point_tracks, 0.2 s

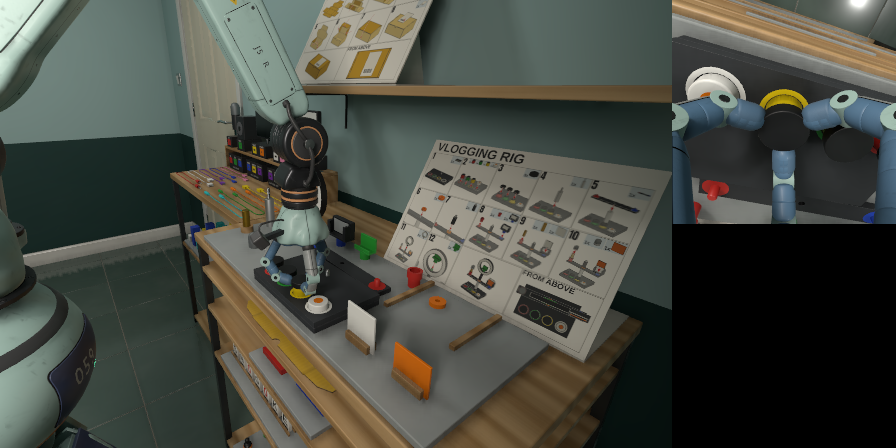R -61 108 637, -1 94 34, -39 -32 86, 30, tips 0 -23 132, 20 11 131, -20 11 131. Base. Camera 1195, 1 -94 -35
0: (299.3, 220.2, 0.595)
1: (305.1, 290.8, 0.615)
2: (296.4, 277.6, 0.658)
3: (0.000, -0.023, 0.132)
4: (0.020, 0.011, 0.131)
5: (-0.020, 0.011, 0.131)
base: (0.000, 0.000, 0.000)

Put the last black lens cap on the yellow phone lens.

0: (299.3, 221.2, 0.596)
1: (303.8, 289.7, 0.622)
2: (297.6, 280.3, 0.653)
3: (0.000, -0.007, 0.122)
4: (-0.001, -0.002, 0.114)
5: (0.000, -0.001, 0.116)
